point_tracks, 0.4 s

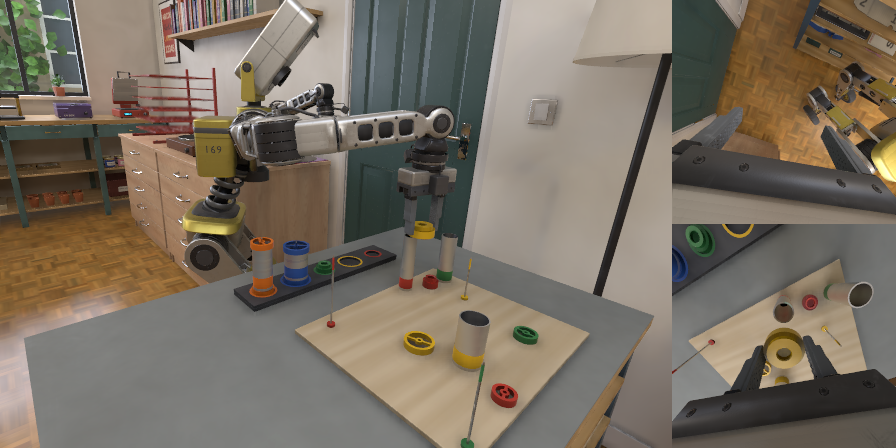R 177 5 784, -3 95 32, 88 -12 45, 52. L -27 -301 1490, 9 97 21, -65 22 -72, 110. Base. Camera 427, 4 -95 -32
0: (427.1, 167.6, 0.745)
1: (406.6, 227.6, 0.767)
2: (434.0, 223.3, 0.800)
10: (325.2, 114.8, 1.464)
11: (316.7, 147.6, 1.443)
12: (338.8, 145.2, 1.537)
base: (0.000, 0.000, 0.000)

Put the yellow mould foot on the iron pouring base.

0: (397.8, 160.0, 0.801)
1: (383.1, 216.6, 0.821)
2: (402.2, 211.8, 0.859)
